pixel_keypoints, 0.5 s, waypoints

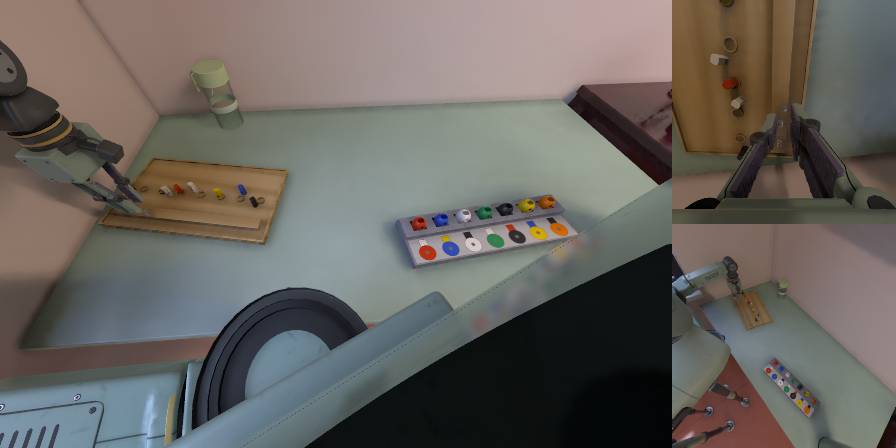R -420 -48 455, 0 54 84, -7 84 -54, 17. Base. Head -27 57. Camera 428, 0 -54 -84

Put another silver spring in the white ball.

R250410555307464543298485546 B500500500
